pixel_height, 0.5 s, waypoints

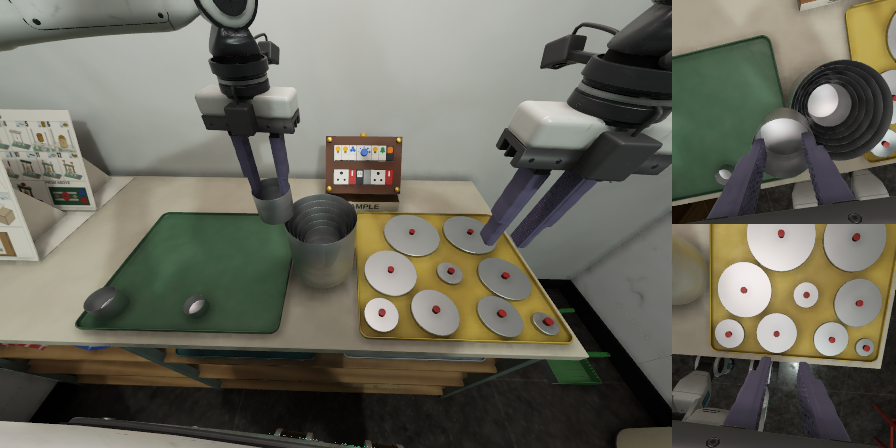R 239 238 208, 0 100 0, 100 0 -10, 32. L -122 258 341, -1 100 0, 100 1 -10, 43. Base. Head 6 46. Camera 506, 0 72 69, 100 0 0

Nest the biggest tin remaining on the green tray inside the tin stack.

R505234268500500500500 L317188245500500500501 B500500500 E500500
